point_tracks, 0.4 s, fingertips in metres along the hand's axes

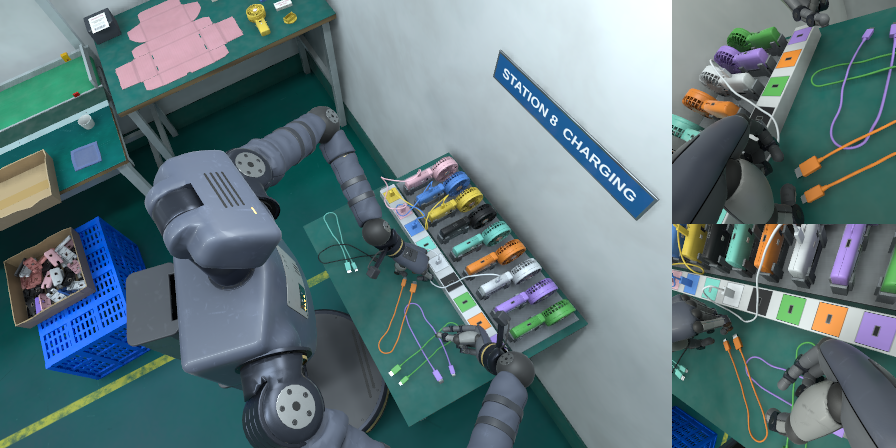R 272 272 1077, -80 2 61, 60 -14 79, 12, tips 15 27 125, 15 66 126, 6 44 74, -10 40 66, -22 39 60. L 220 153 1233, 12 50 86, -94 -22 26, 15, tips 17 -24 106, 18 -65 107, 6 -43 74, -10 -40 65, -21 -39 59. Base. Camera 1224, -14 -45 -88
0: (492.5, 338.5, 1.005)
1: (441.1, 333.8, 1.065)
2: (446.2, 329.4, 1.090)
3 thumb: (0.015, 0.027, 0.125)
4 index: (0.015, 0.066, 0.126)
5 middle: (0.006, 0.044, 0.074)
6 ring: (-0.010, 0.040, 0.066)
7 little: (-0.022, 0.039, 0.060)
10: (413.4, 258.3, 1.130)
11: (405.8, 274.9, 1.238)
12: (418.0, 278.0, 1.229)
13 thumb: (0.017, -0.024, 0.106)
14 index: (0.018, -0.065, 0.107)
15 middle: (0.006, -0.043, 0.074)
16 ring: (-0.010, -0.040, 0.065)
17 little: (-0.021, -0.039, 0.059)
base: (0.000, 0.000, 0.000)

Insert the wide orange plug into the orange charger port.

0: (492.6, 338.7, 1.004)
1: (441.5, 333.7, 1.066)
2: (446.0, 329.9, 1.088)
3 thumb: (0.015, 0.030, 0.124)
4 index: (0.015, 0.063, 0.126)
6 ring: (-0.010, 0.041, 0.065)
7 little: (-0.021, 0.039, 0.060)
10: (413.5, 261.1, 1.132)
11: (407.6, 277.5, 1.238)
12: (416.5, 279.8, 1.231)
13 thumb: (0.017, -0.029, 0.104)
14 index: (0.019, -0.061, 0.105)
